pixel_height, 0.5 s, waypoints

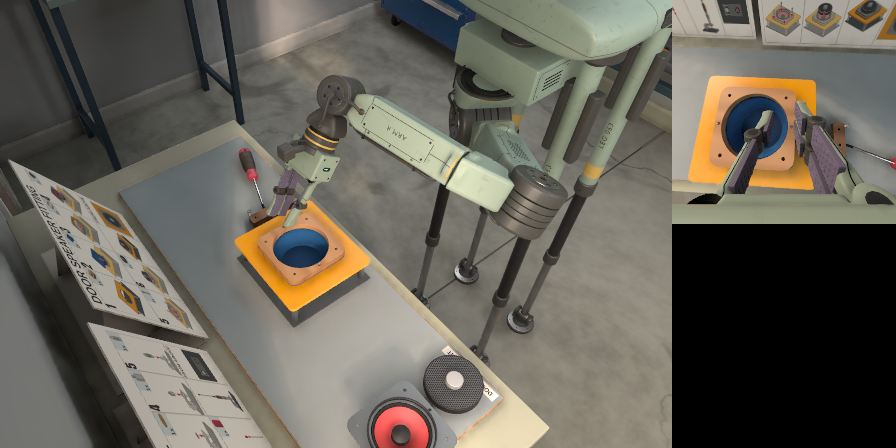R -93 784 712, -43 82 -38, -65 1 76, 27. Base. Camera 921, 0 75 66, 100 0 0

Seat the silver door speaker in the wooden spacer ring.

R310249138495459504559 B500500500
